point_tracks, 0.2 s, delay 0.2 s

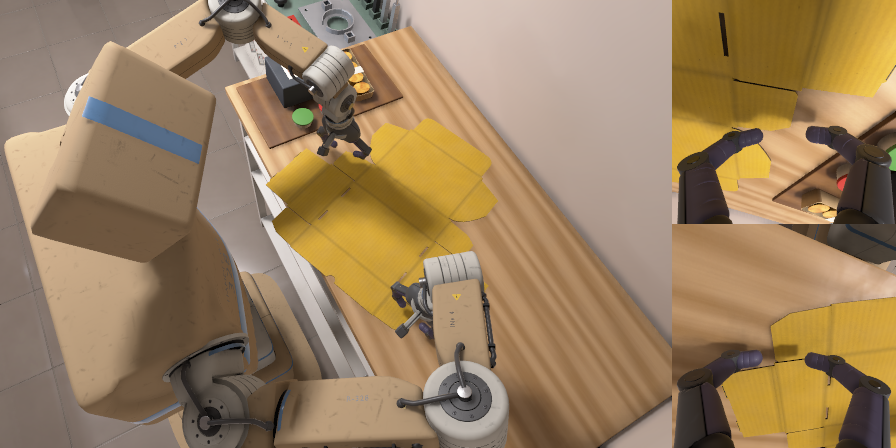R 158 193 935, -11 38 92, -66 -72 22, 44, tips 0 -31 130, 0 30 130. L 24 -181 1108, 11 32 94, -87 -42 25, 44, tips 0 31 130, 0 -30 131. Base. Camera 936, 6 -44 -90
0: (427.7, 302.4, 0.825)
1: (420.8, 326.7, 0.928)
2: (399.7, 303.3, 0.942)
3: (0.000, -0.031, 0.130)
4: (0.000, 0.030, 0.130)
10: (339.7, 124.4, 0.995)
11: (333.5, 145.1, 1.116)
12: (356.1, 154.9, 1.100)
13: (0.000, 0.031, 0.130)
14: (0.000, -0.030, 0.131)
base: (0.000, 0.000, 0.000)

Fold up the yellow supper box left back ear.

0: (425.3, 306.2, 0.843)
1: (418.9, 329.7, 0.947)
2: (398.1, 306.5, 0.961)
4: (0.000, 0.030, 0.131)
10: (339.5, 130.9, 1.014)
11: (333.4, 150.5, 1.135)
12: (355.6, 160.2, 1.119)
